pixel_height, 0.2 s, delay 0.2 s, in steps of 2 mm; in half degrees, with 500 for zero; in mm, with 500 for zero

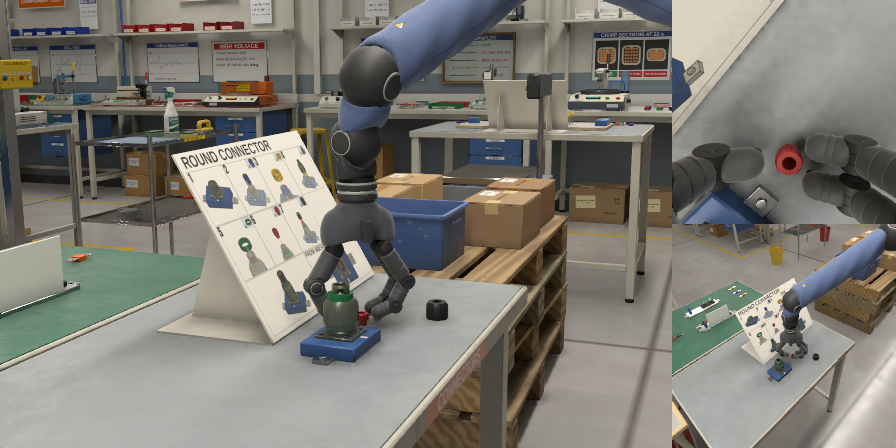R 29 383 1273, 1 100 -1, 96 0 29, 28, tips 0 -26 159, 15 25 160, -15 25 160. Camera 1246, 0 19 98, 100 2 0

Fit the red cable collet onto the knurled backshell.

R358319429500500500497t500501499i500497499m500498500
